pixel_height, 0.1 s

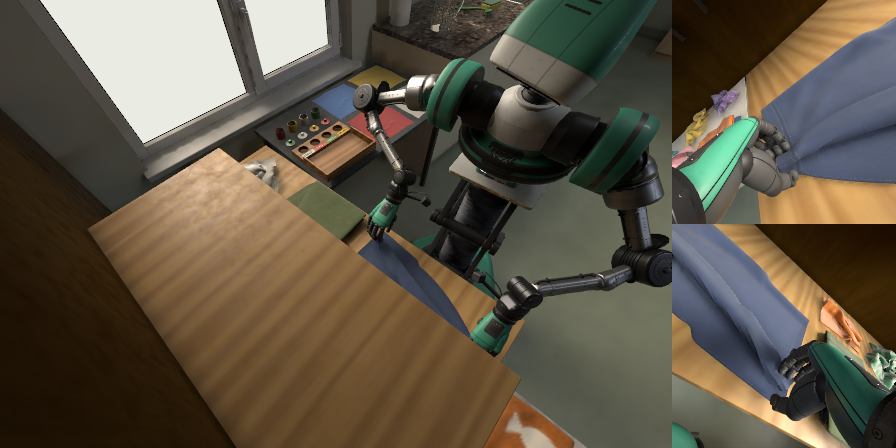R 121 920 607, 1 100 0, -69 0 -73, 32, tips 15 24 124, 21 70 125, 4 70 125, -12 71 121, -28 72 109. L 336 921 230, -1 100 0, 68 1 73, 31, tips 15 -23 125, 21 -70 125, 4 -70 125, -12 -70 122, -28 -72 109. Base. Camera 949, -5 81 58, 100 6 0

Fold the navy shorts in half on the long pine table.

R386230028500500500499t500500500i500501500m500501500r500500500l500500500 L474336029500500500499t500500500i500500500m500500500r500501500l500500500 B500500500
